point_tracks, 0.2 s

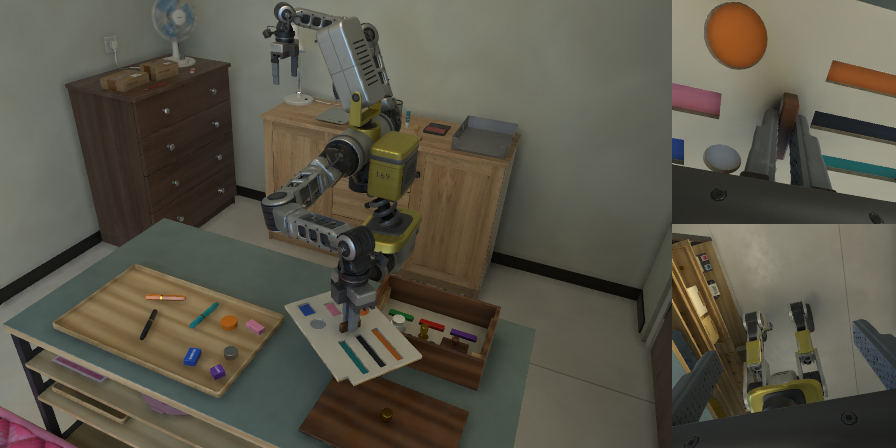R -176 -511 1820, -4 86 51, 44 -45 78, 110. L 32 219 1156, -4 86 50, 48 46 -75, 11. Base. Camera 1747, 4 -86 -51
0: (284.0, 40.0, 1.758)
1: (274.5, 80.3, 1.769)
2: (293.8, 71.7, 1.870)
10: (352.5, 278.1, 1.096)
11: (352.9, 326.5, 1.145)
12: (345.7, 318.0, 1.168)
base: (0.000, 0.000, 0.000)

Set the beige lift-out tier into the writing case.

0: (283.9, 40.0, 1.759)
1: (274.5, 80.3, 1.769)
2: (293.8, 71.7, 1.871)
10: (368.0, 275.0, 1.108)
11: (367.2, 321.6, 1.160)
12: (361.2, 316.8, 1.174)
